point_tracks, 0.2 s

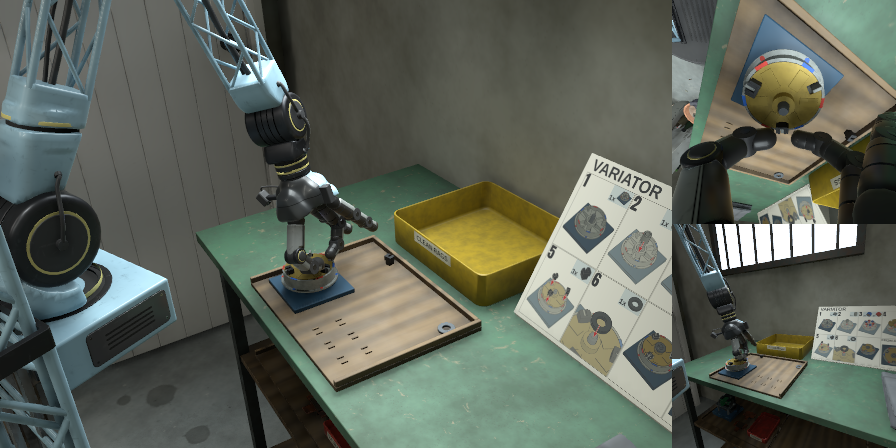R -19 70 1301, 30 89 34, 55 -45 70, 17, tips 0 -21 158, 30 121 161, 0 19 160, -30 124 158. Camera 759, -9 -87 -48
0: (304.3, 202.4, 1.259)
1: (319.0, 266.4, 1.288)
2: (330.3, 256.5, 1.314)
3: (0.000, -0.021, 0.158)
4: (0.030, 0.121, 0.161)
5: (0.000, 0.019, 0.160)
6: (-0.030, 0.124, 0.158)

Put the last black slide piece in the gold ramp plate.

0: (309.4, 183.5, 1.249)
1: (320.9, 249.2, 1.277)
2: (334.6, 240.2, 1.300)
4: (0.030, 0.126, 0.156)
6: (-0.030, 0.125, 0.157)
